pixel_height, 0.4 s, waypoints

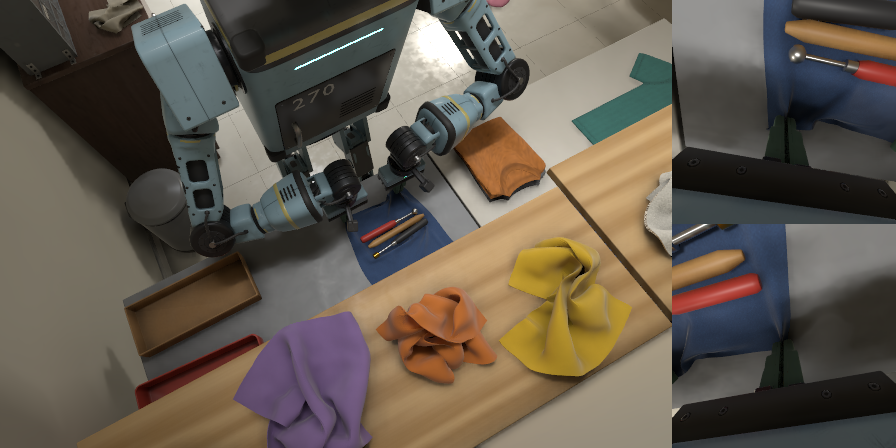R -34 1028 434, 0 100 0, -88 0 -47, 2. L 111 1026 515, 0 100 0, -89 0 -46, 2. Base. Camera 1045, -5 93 37, 100 6 0

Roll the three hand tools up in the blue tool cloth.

R344215021501500501501 L397186023501500501501 B500500500
